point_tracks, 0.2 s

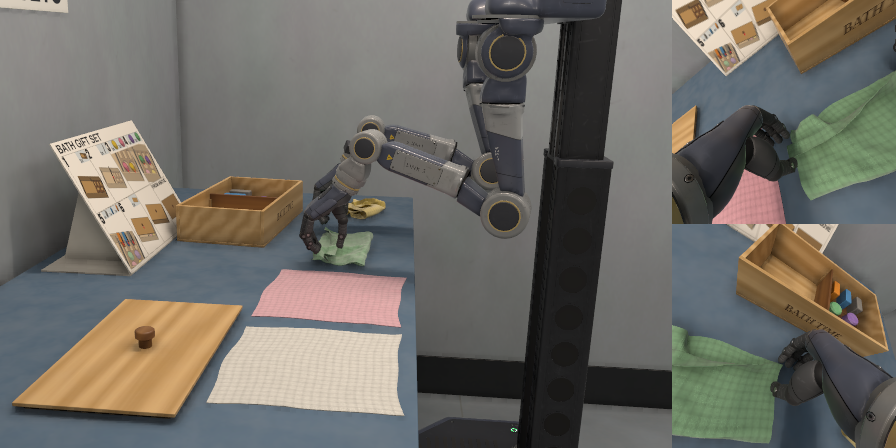R -9 -15 1736, 9 99 10, -95 5 31, 32, tips 15 23 124, 21 70 125, 4 70 126, -13 71 122, -28 73 109. L -17 42 1515, 13 93 34, 99 -10 -12, 32, tips 15 -23 125, 21 -70 125, 4 -70 125, -13 -71 122, -27 -72 109. Base. Camera 475, 2 -97 -26
0: (327.1, 168.6, 1.724)
1: (341.5, 216.4, 1.728)
2: (321.4, 217.5, 1.744)
3: (0.015, 0.023, 0.124)
4: (0.021, 0.070, 0.125)
5: (0.004, 0.070, 0.126)
6: (-0.013, 0.071, 0.122)
7: (-0.028, 0.073, 0.109)
10: (319.3, 189.7, 1.475)
11: (339.2, 241.2, 1.512)
12: (315.3, 243.5, 1.519)
13: (0.015, -0.023, 0.125)
14: (0.021, -0.070, 0.125)
15: (0.004, -0.070, 0.125)
16: (-0.013, -0.071, 0.122)
17: (-0.027, -0.072, 0.109)
base: (0.000, 0.000, 0.000)

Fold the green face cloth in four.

0: (327.2, 163.9, 1.721)
1: (340.6, 212.3, 1.725)
2: (319.4, 212.8, 1.742)
4: (0.021, 0.072, 0.125)
5: (0.004, 0.072, 0.126)
6: (-0.013, 0.073, 0.122)
7: (-0.027, 0.075, 0.109)
10: (318.4, 184.4, 1.472)
11: (337.3, 236.9, 1.508)
12: (311.8, 238.3, 1.516)
13: (0.015, -0.021, 0.125)
14: (0.021, -0.072, 0.125)
15: (0.004, -0.072, 0.125)
16: (-0.013, -0.073, 0.122)
17: (-0.027, -0.074, 0.109)
